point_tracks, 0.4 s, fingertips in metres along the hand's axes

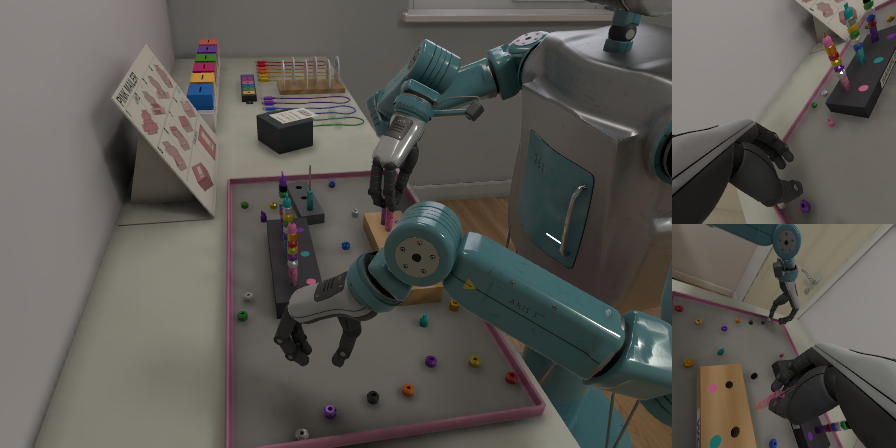R 92 -39 810, -3 84 54, -66 39 -64, 5, tips 15 35 124, 24 56 125, 6 55 125. L -18 162 609, -2 84 54, 98 11 -14, 27, tips 15 -26 125, 24 -68 125, 6 -68 125. Base. Camera 547, 3 -84 -54
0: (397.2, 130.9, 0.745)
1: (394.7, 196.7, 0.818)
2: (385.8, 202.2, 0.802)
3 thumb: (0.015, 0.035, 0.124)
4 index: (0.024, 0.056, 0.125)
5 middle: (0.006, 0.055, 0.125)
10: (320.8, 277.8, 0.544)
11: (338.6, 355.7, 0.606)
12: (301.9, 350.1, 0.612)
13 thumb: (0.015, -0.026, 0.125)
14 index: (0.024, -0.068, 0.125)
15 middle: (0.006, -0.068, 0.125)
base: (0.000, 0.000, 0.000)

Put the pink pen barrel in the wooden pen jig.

0: (420.3, 163.3, 0.722)
1: (414.7, 229.0, 0.792)
2: (408.0, 234.1, 0.779)
3 thumb: (0.016, 0.045, 0.121)
4 index: (0.023, 0.051, 0.123)
5 middle: (0.006, 0.049, 0.122)
10: (301.5, 331.8, 0.508)
11: (322.3, 408.2, 0.571)
12: (282.6, 404.4, 0.574)
15 middle: (0.006, -0.067, 0.125)
